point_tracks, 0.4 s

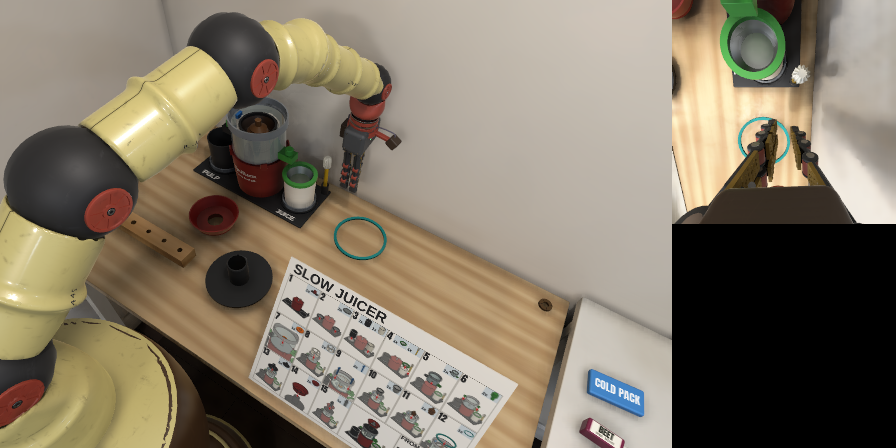R 41 -113 1090, -11 62 77, 47 -65 59, 21. Base. Camera 904, 9 -62 -78
0: (358.4, 142.2, 0.998)
1: (347.6, 183.3, 1.078)
2: (354.8, 173.8, 1.103)
base: (0.000, 0.000, 0.000)

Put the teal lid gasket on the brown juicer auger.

0: (379.0, 171.3, 1.039)
1: (367.5, 208.8, 1.120)
2: (374.1, 199.1, 1.144)
